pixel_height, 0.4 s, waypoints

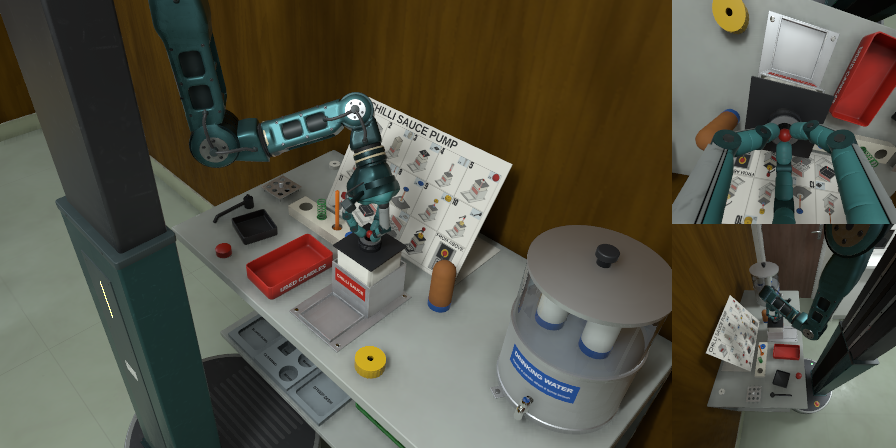R 74 726 887, 0 100 0, -46 0 89, 14, tips 0 -15 153, 14 8 152, -13 8 153. Base. Camera 907, 0 62 78, 100 -1 0

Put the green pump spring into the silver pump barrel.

R364213205501488493520t500490500i507504500m491505500
